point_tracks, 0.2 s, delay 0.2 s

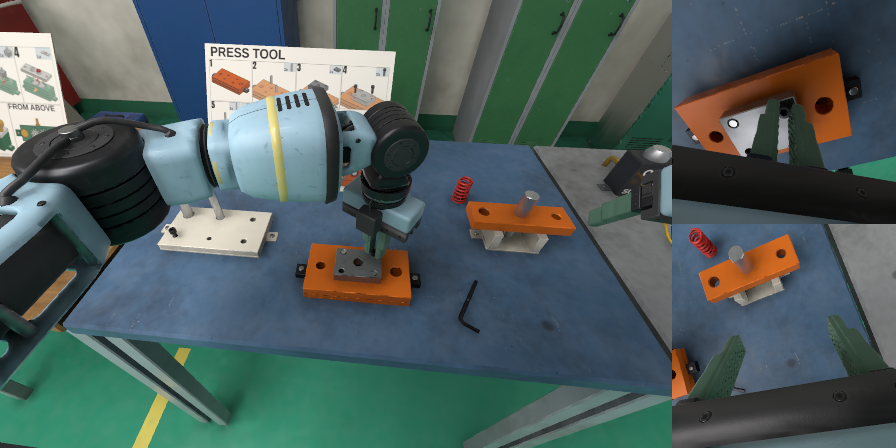R 368 -1 359, 13 21 97, 97 18 -17, 80. L 68 42 511, 0 69 72, 79 44 -42, 11. Base. Head 7 46. Camera 458, 0 -70 -72
0: (766.9, 191.2, 0.243)
1: (594.1, 215.1, 0.368)
2: (689.1, 230.0, 0.350)
10: (382.4, 193.9, 0.424)
11: (382.1, 251.5, 0.504)
12: (366.9, 243.0, 0.517)
base: (0.000, 0.000, 0.000)
head: (0.120, 0.798)

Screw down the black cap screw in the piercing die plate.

0: (766.9, 191.2, 0.243)
1: (594.1, 215.0, 0.368)
2: (689.2, 230.0, 0.350)
10: (382.4, 193.9, 0.424)
11: (385.6, 254.0, 0.501)
12: (363.6, 240.7, 0.521)
head: (0.118, 0.797)
